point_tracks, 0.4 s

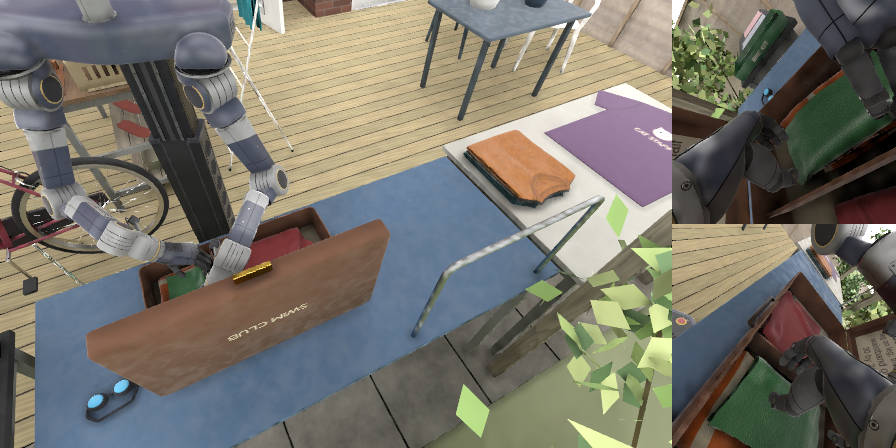R -415 133 1040, 4 71 70, 89 -34 29, 45, tips 15 17 124, 21 77 126, 4 77 125, -13 77 121, -27 79 109. L -339 253 952, 4 71 70, 89 -34 30, 45, tips 15 -17 124, 21 -77 126, 4 -77 125, -13 -77 122, -28 -79 109. Base. Camera 1806, 2 -61 -79
0: (177.3, 241.0, 0.956)
1: (180.5, 273.2, 1.031)
2: (203.0, 264.7, 1.050)
3: (0.015, 0.017, 0.124)
4: (0.021, 0.077, 0.126)
5: (0.004, 0.077, 0.125)
6: (-0.013, 0.077, 0.121)
7: (-0.027, 0.079, 0.109)
10: (192.8, 291.9, 0.868)
11: (219.2, 313.1, 0.962)
12: (194.9, 323.4, 0.942)
13: (0.015, -0.017, 0.124)
14: (0.021, -0.077, 0.126)
15: (0.004, -0.077, 0.125)
16: (-0.013, -0.077, 0.122)
17: (-0.028, -0.079, 0.109)
base: (0.000, 0.000, 0.000)

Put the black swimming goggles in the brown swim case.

0: (172.4, 234.9, 0.928)
1: (175.0, 267.6, 1.005)
2: (198.7, 260.4, 1.021)
4: (0.021, 0.077, 0.125)
10: (191.4, 282.9, 0.839)
11: (217.7, 305.2, 0.934)
12: (192.6, 316.0, 0.913)
16: (-0.013, -0.077, 0.121)
17: (-0.027, -0.078, 0.110)
